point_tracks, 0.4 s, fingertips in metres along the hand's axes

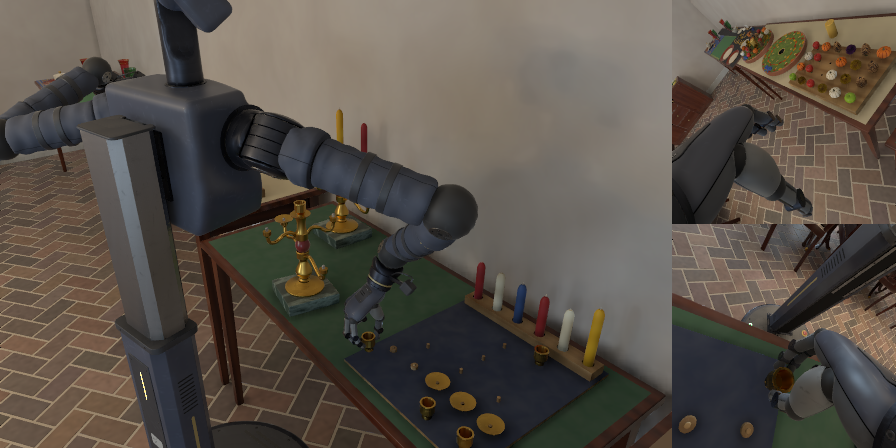R 76 268 1275, 19 85 49, -92 33 -21, 24, tips 15 27 124, 24 66 125, 6 66 125, -9 40 60, -21 40 54. L -630 -277 1615, 3 89 45, 19 44 -88, 96, tips 15 12 123, 21 -106 124, 4 -106 125, -13 -107 122, -28 -104 102. Camera 889, -3 -89 -45
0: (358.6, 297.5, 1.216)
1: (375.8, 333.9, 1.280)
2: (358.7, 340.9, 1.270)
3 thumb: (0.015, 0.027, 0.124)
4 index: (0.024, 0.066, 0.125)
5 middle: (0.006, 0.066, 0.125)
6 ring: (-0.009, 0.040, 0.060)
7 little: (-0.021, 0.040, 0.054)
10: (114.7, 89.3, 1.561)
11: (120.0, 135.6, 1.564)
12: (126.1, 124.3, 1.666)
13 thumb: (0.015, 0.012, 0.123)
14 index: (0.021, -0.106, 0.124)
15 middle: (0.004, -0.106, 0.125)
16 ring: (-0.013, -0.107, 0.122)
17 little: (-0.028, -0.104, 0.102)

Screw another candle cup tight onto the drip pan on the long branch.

0: (350.0, 252.9, 1.240)
1: (364.8, 291.5, 1.303)
2: (353.8, 296.3, 1.296)
3 thumb: (0.016, 0.041, 0.120)
4 index: (0.023, 0.058, 0.123)
5 middle: (0.006, 0.058, 0.122)
6 ring: (-0.009, 0.041, 0.057)
7 little: (-0.021, 0.040, 0.052)
10: (114.7, 89.3, 1.561)
11: (120.0, 135.6, 1.565)
12: (126.1, 124.3, 1.666)
